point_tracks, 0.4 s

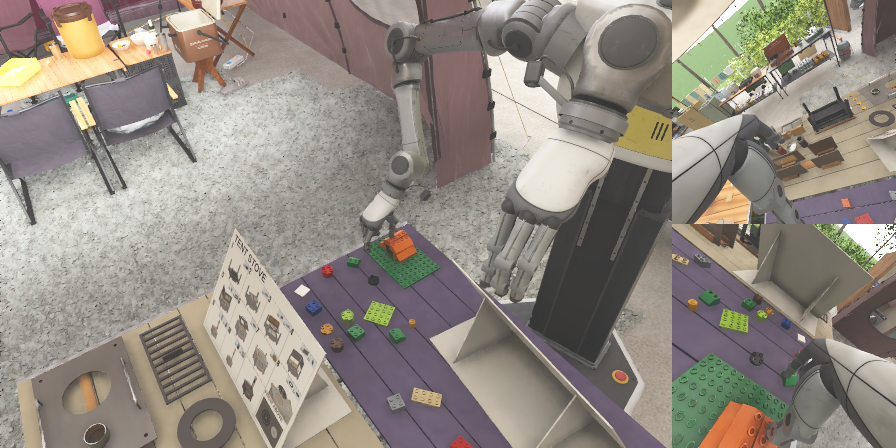R 124 50 1410, 10 72 69, -83 44 -34, 45, tips 12 8 134, 16 93 135, 7 47 80, -11 43 71. L 218 31 588, 8 74 67, 68 -53 51, 104, tips 9 10 133, 25 -112 135, 7 -113 135, -11 -113 131. Base. Camera 1057, -7 -74 -67
0: (377.2, 209.4, 1.328)
1: (388.4, 235.6, 1.421)
2: (369.8, 246.1, 1.399)
3: (0.012, 0.008, 0.134)
4: (0.016, 0.093, 0.135)
5: (0.007, 0.047, 0.080)
6: (-0.011, 0.043, 0.071)
10: (541.0, 166.1, 0.508)
11: (545.1, 221.3, 0.620)
12: (493.3, 280.2, 0.557)
13: (0.009, 0.010, 0.133)
14: (0.025, -0.112, 0.135)
15: (0.007, -0.113, 0.135)
16: (-0.011, -0.113, 0.131)
base: (0.000, 0.000, 0.000)

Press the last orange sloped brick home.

0: (381.4, 202.0, 1.327)
1: (391.8, 229.2, 1.420)
2: (373.2, 239.4, 1.397)
10: (540.7, 166.5, 0.508)
11: (544.9, 221.6, 0.620)
12: (493.1, 280.4, 0.557)
